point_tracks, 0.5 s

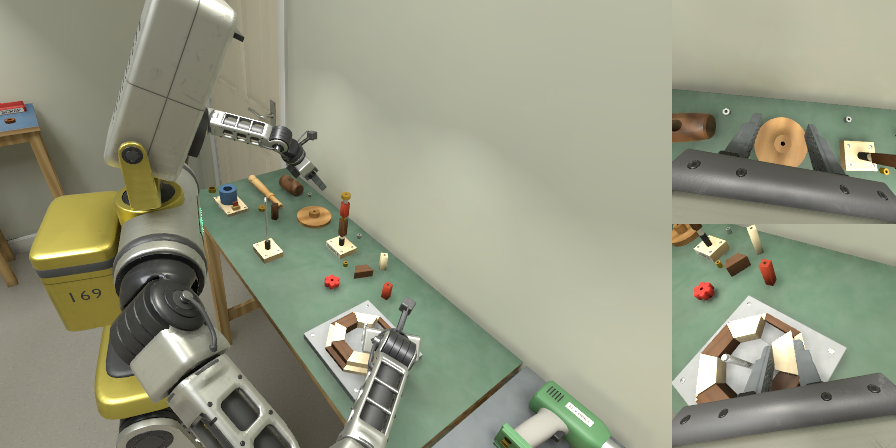R 118 258 891, 7 16 98, 98 15 -9, 27. L -60 -140 1279, 48 50 72, 47 55 -69, 58. Base. Camera 780, 7 -81 -59
0: (390.7, 344.3, 0.773)
1: (376.8, 335.0, 0.894)
2: (397.2, 338.6, 0.889)
10: (296.3, 157.4, 1.193)
11: (322.0, 185.9, 1.253)
12: (311.5, 174.7, 1.306)
base: (0.000, 0.000, 0.000)

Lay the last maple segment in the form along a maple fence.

0: (390.4, 348.0, 0.779)
1: (379.2, 338.7, 0.898)
2: (394.3, 341.3, 0.895)
10: (296.3, 157.4, 1.193)
11: (322.0, 185.9, 1.252)
12: (311.5, 174.6, 1.306)
